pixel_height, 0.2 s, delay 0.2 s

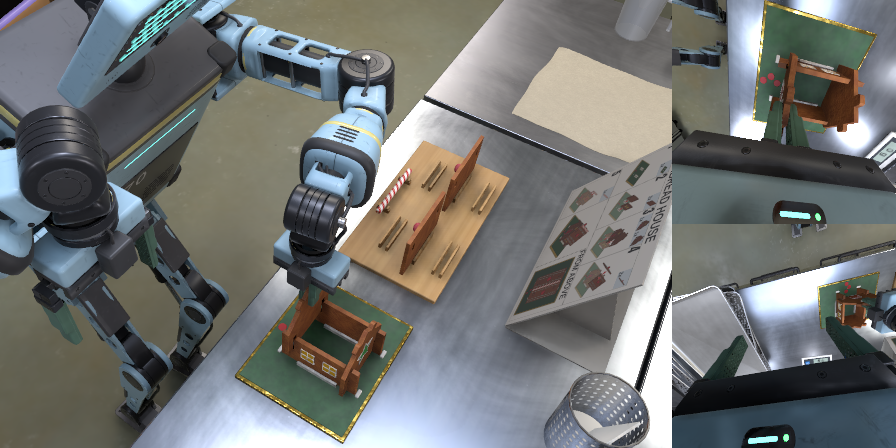R -210 618 402, 1 100 0, 52 0 86, 110. L 14 895 591, 0 100 0, 85 0 -52, 7. Base. Camera 1045, 5 77 64, 100 -7 0

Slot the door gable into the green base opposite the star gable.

R110292427 L308297140500500500501 B500500500
